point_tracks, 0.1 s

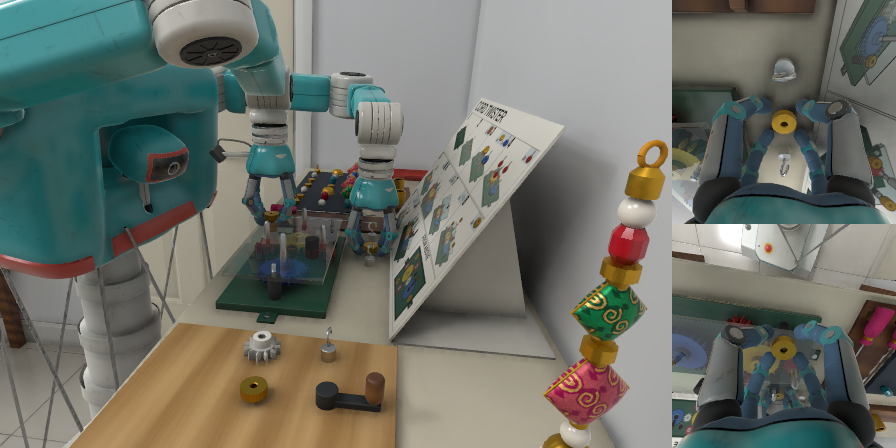R -113 -16 768, -3 94 35, 68 -23 69, 35, tips 0 -24 123, 24 0 123, 0 24 123, -24 0 123. L 62 38 780, -3 94 35, 78 -19 59, 39, tips 0 27 123, 26 0 123, 0 -26 123, -26 0 123. Base. Camera 314, 3 -94 -34
0: (269.4, 145.7, 0.727)
1: (258.2, 217.4, 0.749)
2: (282.6, 210.6, 0.787)
3: (0.000, -0.024, 0.123)
4: (0.024, 0.000, 0.123)
5: (0.000, 0.024, 0.123)
6: (-0.024, 0.000, 0.123)
10: (374.1, 178.8, 0.739)
11: (381.8, 240.7, 0.798)
12: (357.4, 248.0, 0.763)
13: (0.000, 0.027, 0.123)
14: (0.026, 0.000, 0.123)
15: (0.000, -0.026, 0.123)
16: (-0.026, 0.000, 0.123)
base: (0.000, 0.000, 0.000)

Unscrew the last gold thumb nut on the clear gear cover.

0: (268.8, 145.9, 0.727)
1: (254.5, 215.2, 0.760)
2: (285.7, 213.0, 0.776)
10: (374.0, 178.4, 0.739)
11: (381.8, 240.3, 0.798)
12: (357.4, 247.6, 0.763)
13: (0.000, 0.026, 0.123)
